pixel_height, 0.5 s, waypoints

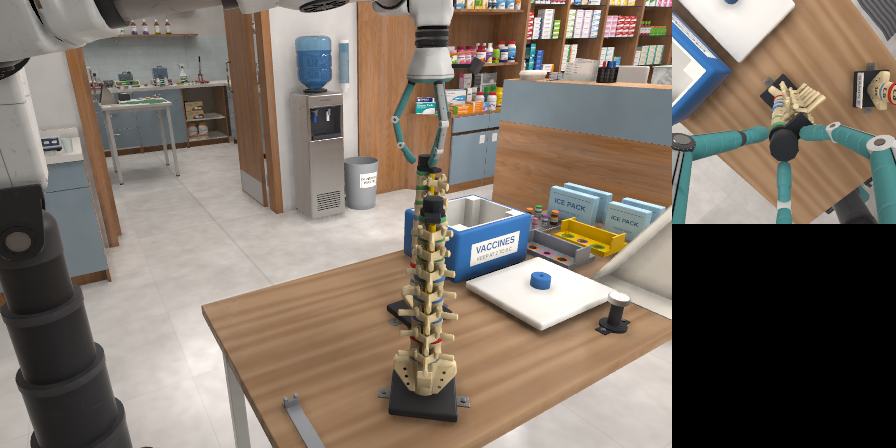R 171 209 882, 0 100 0, -70 0 -72, 37, tips 0 -25 199, 22 13 200, -22 13 200. Base. Camera 566, -1 36 93, 100 3 0

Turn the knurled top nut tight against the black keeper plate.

R425157357500498500489t500505500i495497500m505497500 B500500500
